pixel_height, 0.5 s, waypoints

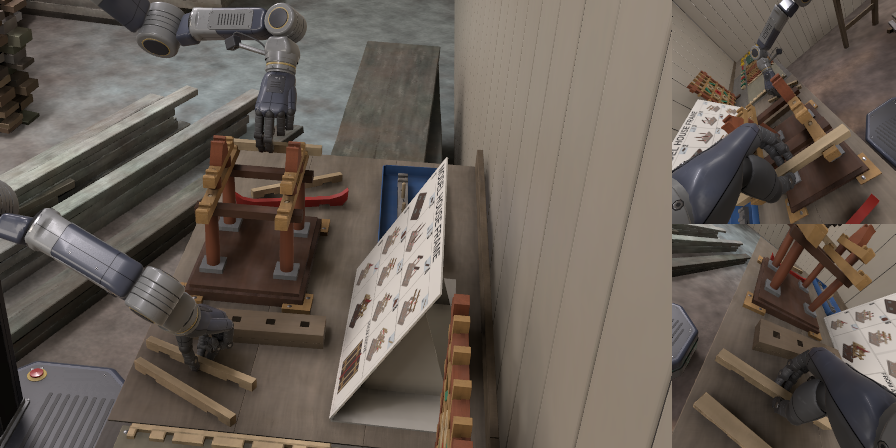R -194 1009 1197, 0 100 0, 49 0 87, 12, tips 15 33 124, 24 60 125, 7 60 125, -10 41 66, -21 39 59. L -109 830 1646, -1 100 -1, 11 1 99, 14, tips 15 -33 124, 24 -62 125, 6 -62 125, -10 -43 56, -22 -41 51. Base. Camera 1026, 2 52 85, 100 -3 0

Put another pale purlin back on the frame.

R199358018500500500488t502515494i498492498m499492497r500500497l500500497 L266142196500499499515t500509500i500493500m500494500r500502506l501502505 B501500500
